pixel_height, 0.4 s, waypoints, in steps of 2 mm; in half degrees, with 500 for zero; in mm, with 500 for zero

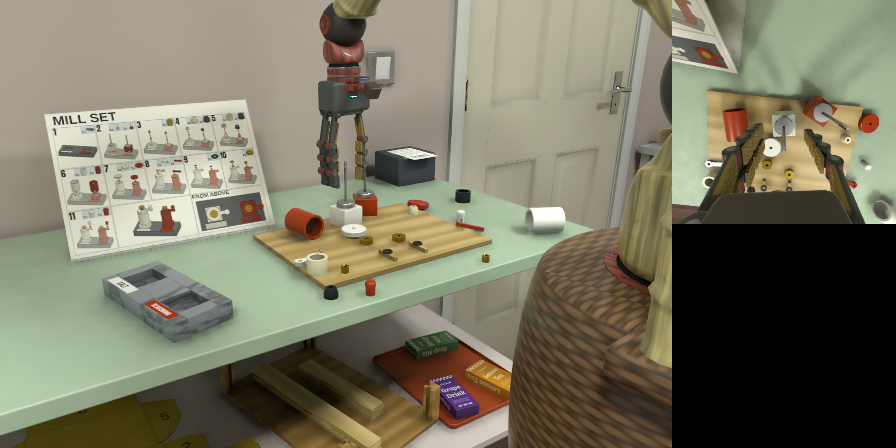R 14 277 1088, 0 100 -1, 76 0 65, 64. Camera 1253, -1 33 94, 100 2 0

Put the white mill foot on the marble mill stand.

R345202457501500500501
